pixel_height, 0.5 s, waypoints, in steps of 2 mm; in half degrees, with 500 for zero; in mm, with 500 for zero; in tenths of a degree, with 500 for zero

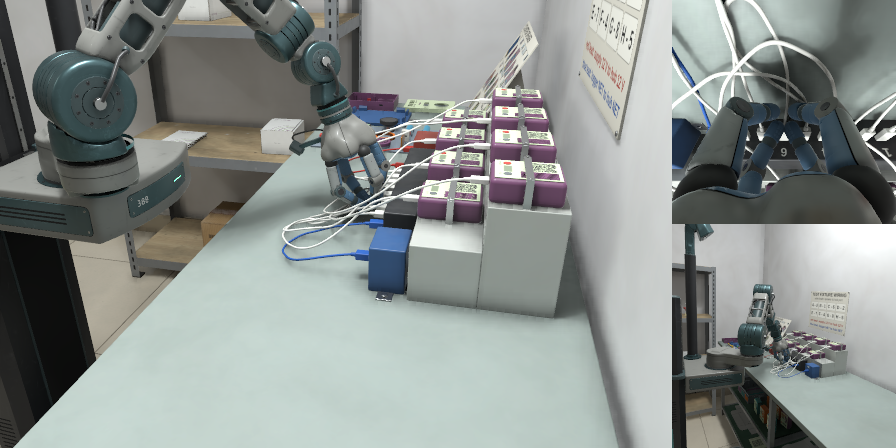R 60 432 1007, 37 92 -9, 80 -27 54, 15, tips 0 -20 158, 21 0 158, 0 13 157, -13 0 157. Base. Camera 1276, 0 44 90, 100 1 0

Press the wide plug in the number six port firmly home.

R371197421500501499505t500500500i500500499m500505503r495500503 B500500500
